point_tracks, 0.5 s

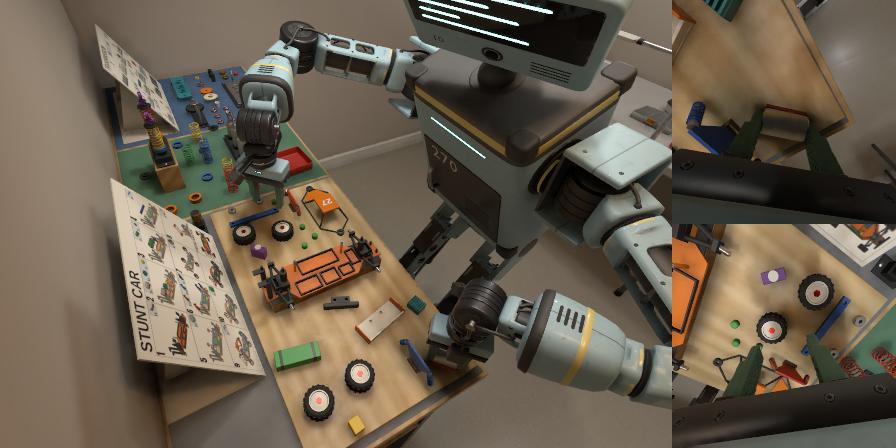R -170 -60 868, -4 68 74, -95 -25 18, 54. L 229 279 725, -4 68 73, 94 27 -20, 49. Base. Camera 742, 4 -68 -73
0: (261.4, 160.1, 0.780)
1: (280.7, 202.5, 0.861)
2: (253.6, 195.5, 0.874)
10: (462.6, 330.4, 0.638)
11: (461.6, 362.4, 0.718)
12: (428.3, 351.0, 0.732)
base: (0.000, 0.000, 0.000)

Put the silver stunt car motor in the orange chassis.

0: (261.3, 160.1, 0.779)
1: (280.6, 202.4, 0.861)
2: (253.5, 195.5, 0.874)
10: (457.2, 312.6, 0.612)
11: (454.3, 346.1, 0.695)
12: (424.6, 337.9, 0.704)
